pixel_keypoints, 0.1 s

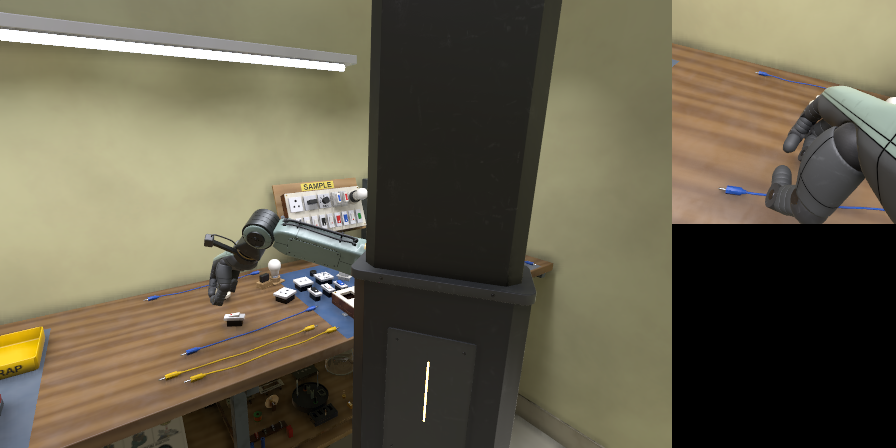R -308 193 919, -35 93 7, -41 -22 89, 9, tips 22 36 129, 23 77 131, 8 52 90, -14 48 79. Base. Camera 551, 0 -96 -26

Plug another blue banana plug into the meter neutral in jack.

R387566500371636501370630493t500499500i499500500m500500500r500500500 B500500500
